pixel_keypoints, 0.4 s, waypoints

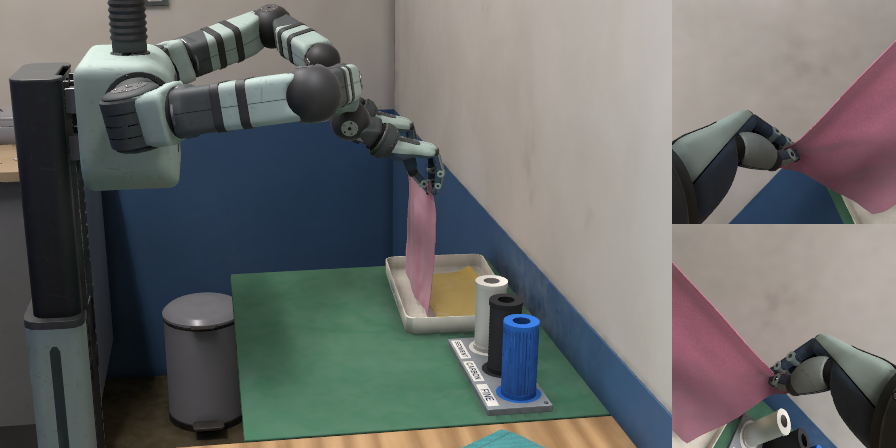R 175 -68 1904, 35 88 32, 93 -37 1, 0, tips 12 33 105, 20 39 104, 3 40 107, -10 38 102. L 147 -129 2098, 35 88 33, -93 38 -1, 0, tips 12 -33 105, 17 -42 106, 2 -39 106, -11 -38 102. Base. Camera 780, -1 -95 -30

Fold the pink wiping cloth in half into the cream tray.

R600382509616472509626466509t503519492i496490496m501493496r500500500 L577348509592431509601424509t502480492i499512495m501506497r500500500 B500500500
